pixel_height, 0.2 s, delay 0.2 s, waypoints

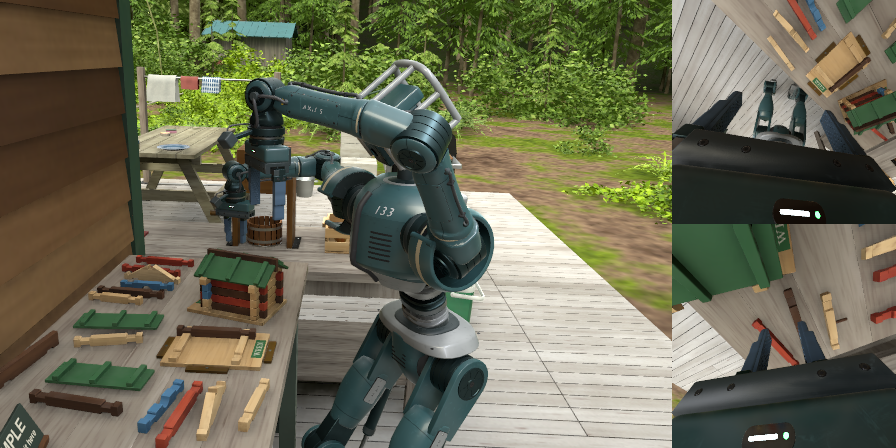R -290 565 1699, 1 100 0, -95 1 31, 38. L -124 290 1076, 0 100 0, -47 0 88, 110. Base. Camera 722, 1 29 96, 100 -4 0

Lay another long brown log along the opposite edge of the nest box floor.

R236258070502488501500 L265205433 B500500500
